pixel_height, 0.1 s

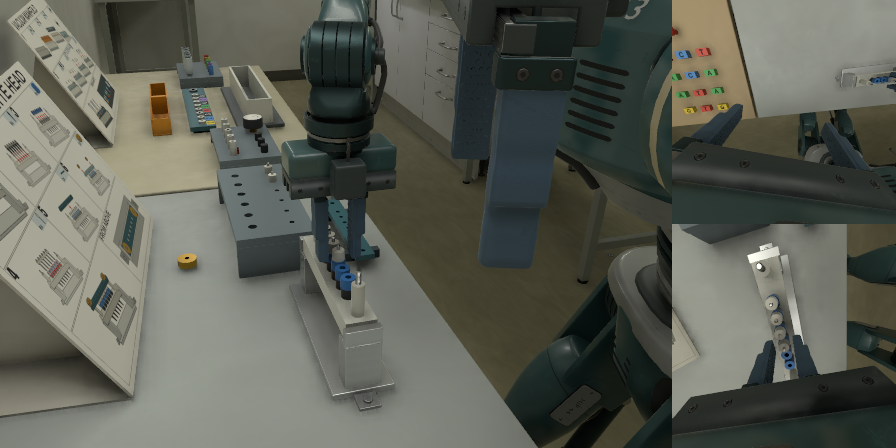R 3 334 599, 0 100 0, 96 0 27, 26. L 73 117 277, 0 100 0, 7 0 100, 110. Base. Camera 458, 0 46 89, 100 0 0

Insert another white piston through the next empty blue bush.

R337233139
